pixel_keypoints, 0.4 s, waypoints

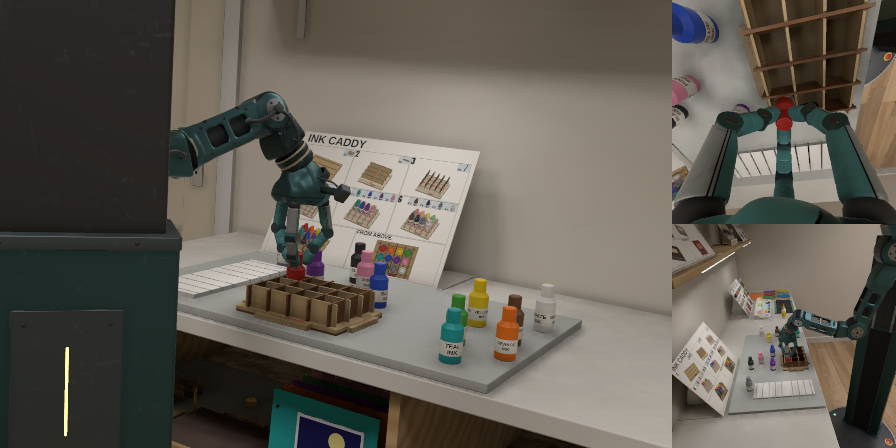R -65 54 1456, -7 98 17, -95 -1 -31, 12, tips 0 -14 151, 13 7 152, -13 8 151. Base. Camera 405, 7 -98 -17

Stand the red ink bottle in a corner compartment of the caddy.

R465441500472547501449547499t500495500i504502500m497502500 B500500500
